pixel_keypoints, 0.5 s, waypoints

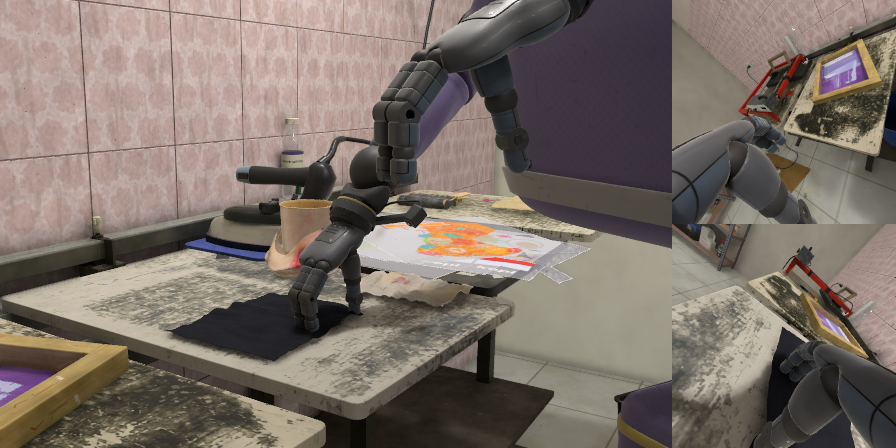R -6 115 921, -1 98 17, -71 11 -69, 73, tips 15 -5 106, 26 84 107, 7 84 107. L 86 -45 494, 0 98 19, 90 -8 43, 83, tips 17 11 104, 26 -92 107, 7 -92 107. Camera 299, 0 -98 -19

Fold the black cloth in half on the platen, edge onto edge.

R501503507516630496480644517t502515501i500490500m500494500 L628139501
